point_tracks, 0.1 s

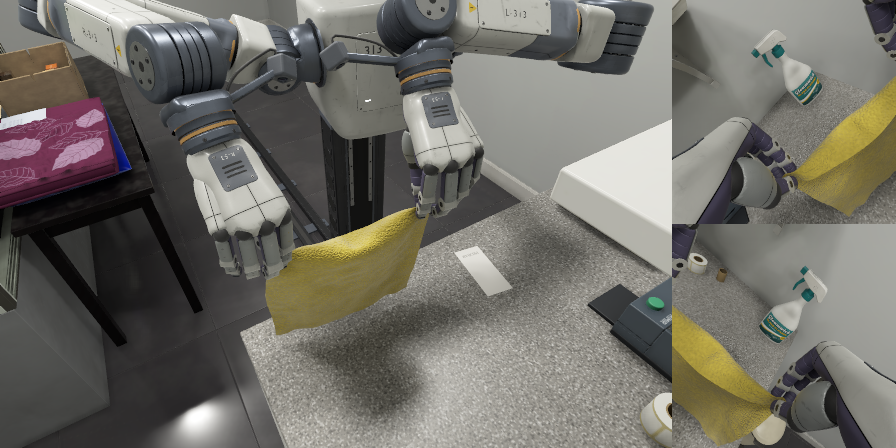R -72 39 457, 6 74 66, 55 53 -64, 0, tips 15 39 125, 21 53 125, 4 52 125, -12 47 122, -28 49 109. L 111 -25 512, 6 74 67, -23 -64 73, 0, tips 15 -39 125, 21 -54 126, 4 -53 125, -12 -48 122, -28 -50 109. Base. Camera 1443, -5 -74 -68
0: (250.9, 168.8, 0.377)
1: (267.9, 252.0, 0.463)
2: (275.8, 262.4, 0.451)
3: (0.015, 0.039, 0.125)
4: (0.021, 0.053, 0.125)
5: (0.004, 0.052, 0.125)
6: (-0.012, 0.047, 0.122)
7: (-0.028, 0.049, 0.109)
10: (432.4, 116.8, 0.432)
11: (419.7, 199.0, 0.520)
12: (425.9, 208.5, 0.505)
13: (0.015, -0.039, 0.125)
14: (0.021, -0.054, 0.126)
15: (0.004, -0.053, 0.125)
16: (-0.012, -0.048, 0.122)
17: (-0.028, -0.050, 0.109)
base: (0.000, 0.000, 0.000)

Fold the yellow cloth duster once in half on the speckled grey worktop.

0: (264.1, 204.8, 0.371)
1: (278.8, 282.1, 0.458)
2: (287.2, 293.5, 0.445)
3: (0.015, 0.040, 0.124)
4: (0.021, 0.052, 0.125)
10: (446.3, 147.1, 0.427)
11: (431.0, 225.0, 0.514)
12: (437.5, 235.4, 0.499)
13: (0.015, -0.040, 0.124)
14: (0.021, -0.053, 0.125)
